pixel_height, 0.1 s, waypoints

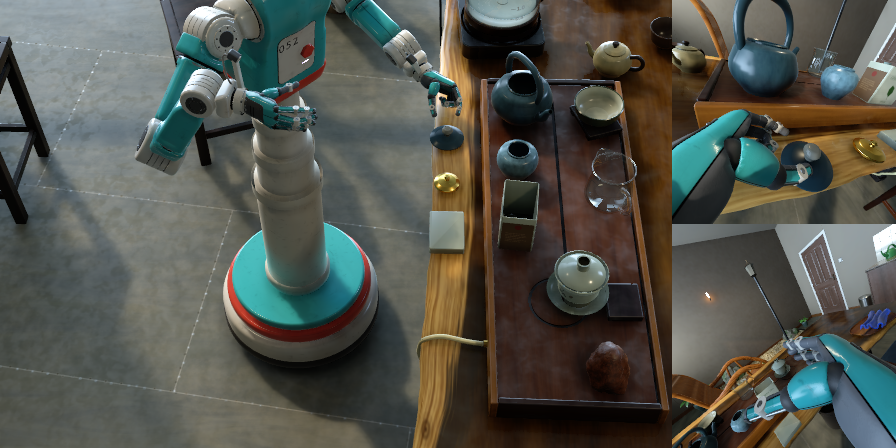R -102 1146 1178, 93 11 36, 37 -8 -93, 63, tips 10 -8 81, 14 69 82, 3 70 83, -8 70 80, -19 69 68. L 156 1462 1454, 2 42 -91, -100 0 -2, 23, tips 10 -8 82, 10 -54 83, 4 -29 49, -7 -27 44, -14 -26 40. Camera 1507, -3 78 63, 100 4 0

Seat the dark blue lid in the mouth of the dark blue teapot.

R302098361500500500500 L445116040500500500499t501500500i500500500m500500500l500500500
